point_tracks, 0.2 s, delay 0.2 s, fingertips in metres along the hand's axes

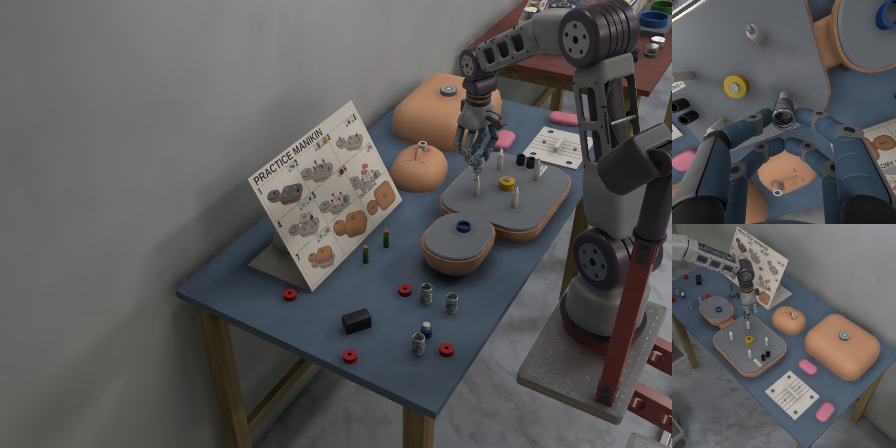R 345 -171 1785, 5 79 60, -83 37 -41, 21, tips 18 -18 147, 18 19 147, -18 7 142, -18 -6 142. Base. Camera 1108, -5 -80 -60
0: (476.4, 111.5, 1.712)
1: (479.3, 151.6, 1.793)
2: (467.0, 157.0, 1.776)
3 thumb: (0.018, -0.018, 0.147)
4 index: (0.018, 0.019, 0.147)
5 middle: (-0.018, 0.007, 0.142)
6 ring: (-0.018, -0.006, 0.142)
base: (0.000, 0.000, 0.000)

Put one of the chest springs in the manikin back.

0: (475.0, 116.9, 1.723)
1: (476.4, 157.3, 1.801)
2: (468.5, 160.8, 1.790)
3 thumb: (0.018, -0.006, 0.142)
4 index: (0.018, 0.001, 0.140)
5 middle: (-0.018, 0.003, 0.140)
6 ring: (-0.018, -0.002, 0.141)
